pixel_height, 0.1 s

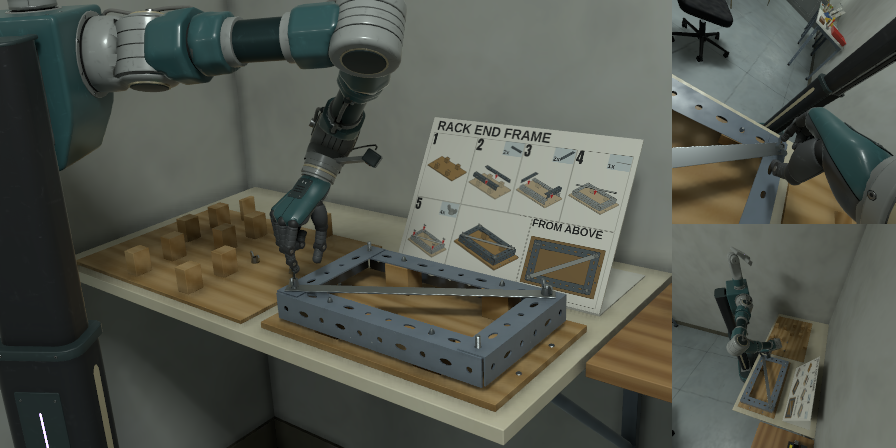R -90 528 1288, 0 100 -1, -71 -1 -70, 20, tips 15 23 124, 15 71 125, 6 43 74, -10 40 65, -21 39 59. Base. Camera 633, -3 34 94, 100 7 0

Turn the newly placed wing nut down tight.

R307264097500482500501t500500500i500500500m500500500r500500501l500500500 B500500500
